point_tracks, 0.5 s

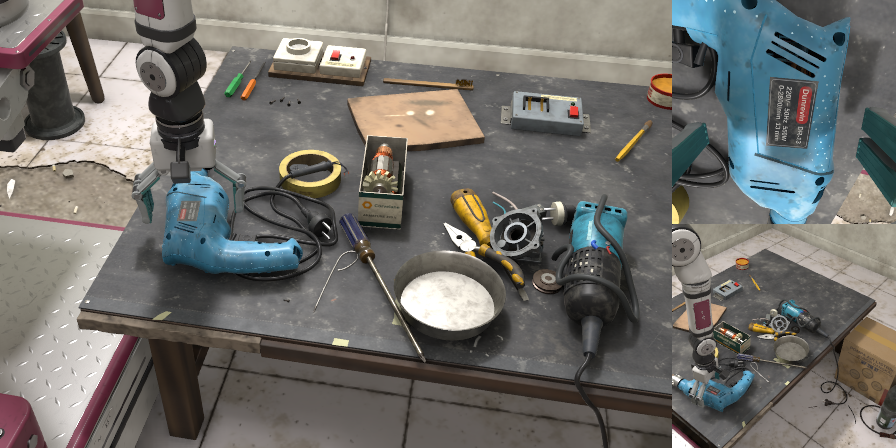R -210 -19 1172, 0 76 65, -100 6 -7, 120. Camera 800, 1 -76 -65
0: (182.9, 143.8, 1.094)
1: (240.6, 207.7, 1.177)
2: (145.3, 213.2, 1.168)

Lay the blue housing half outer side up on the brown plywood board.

0: (183.0, 143.8, 1.094)
1: (219.6, 209.1, 1.175)
2: (166.5, 212.0, 1.170)
